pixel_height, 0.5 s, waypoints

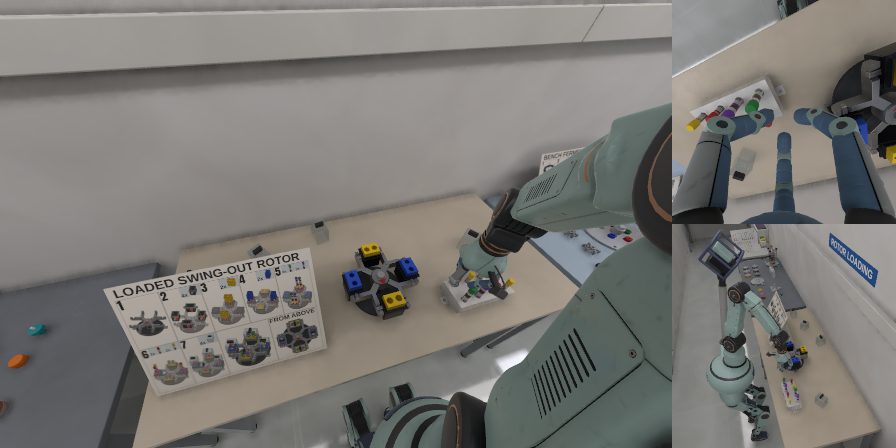R 333 527 298, 0 100 4, -80 -2 60, 27, tips 0 -22 146, 19 11 147, -18 11 147. Base. Camera 683, 0 73 69, 100 0 0

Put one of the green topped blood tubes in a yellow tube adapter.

R479284137496506499501t500500500i500500500m500500500 B500500500
